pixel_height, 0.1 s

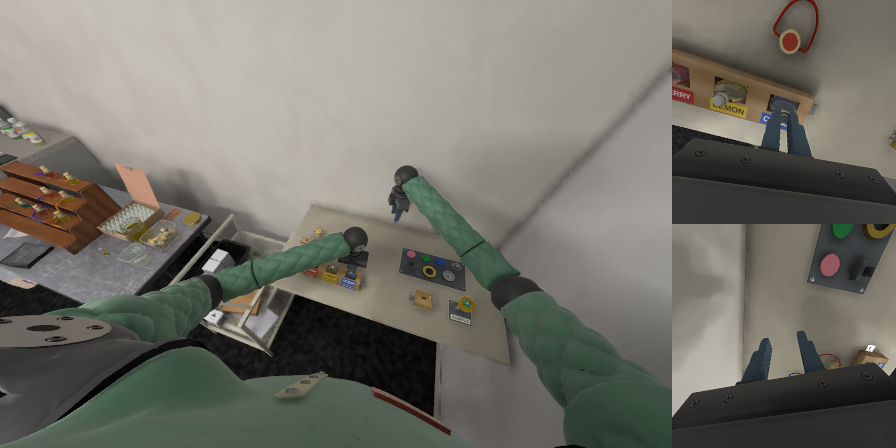R 264 734 684, 0 100 0, 9 0 -100, 36. L 64 823 459, 0 100 0, 97 0 -23, 10. Base. Camera 903, 0 76 65, 100 0 0

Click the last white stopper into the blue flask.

R394214171 L351269079500500500518 B500500500
